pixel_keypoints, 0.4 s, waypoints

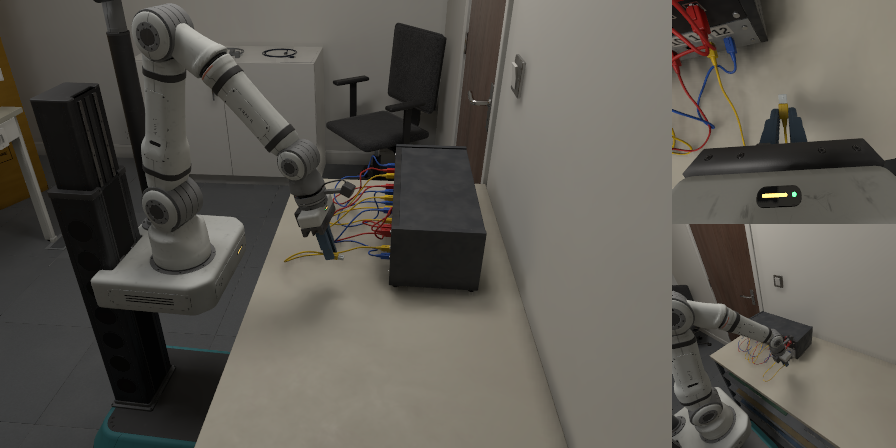R -13 61 1179, 28 86 43, -23 49 -84, 12. Base. Camera 745, -1 -86 -51

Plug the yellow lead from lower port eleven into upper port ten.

R478421565494485560492491569 B500500500
